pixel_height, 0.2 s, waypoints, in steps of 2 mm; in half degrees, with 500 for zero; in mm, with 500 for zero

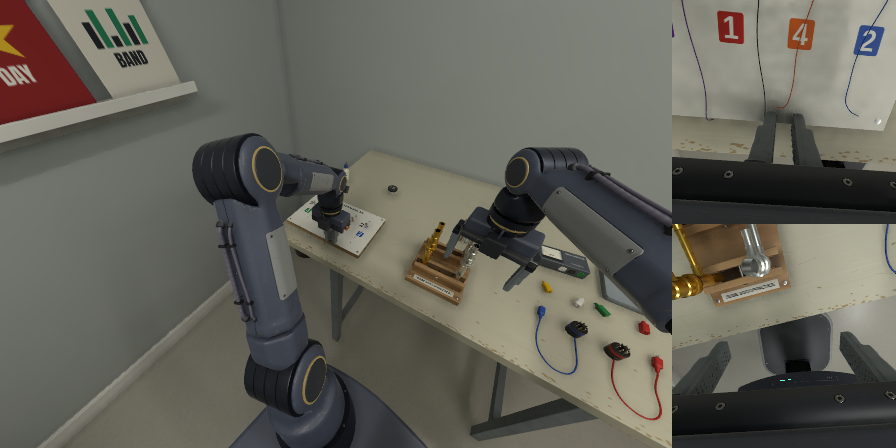R 292 401 289, 0 100 0, 73 0 -68, 110. L -16 565 519, 0 100 0, 83 0 -56, 15. Camera 1455, 0 69 72, 100 0 0

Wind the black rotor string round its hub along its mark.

R476266527500500500500 L330238446500500500500
